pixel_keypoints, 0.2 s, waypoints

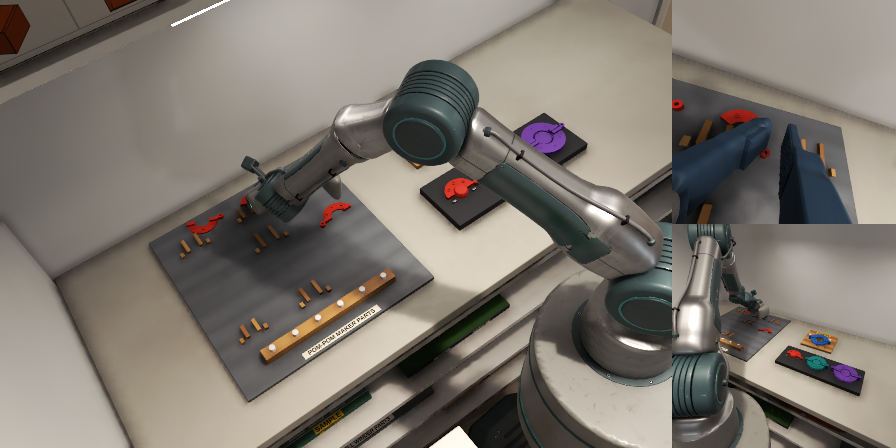R -135 -87 1382, -17 -15 98, 85 -52 7, 15. Base. Camera 1074, -11 -61 -78

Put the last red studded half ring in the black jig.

R457452509429448498441430501 B501500500
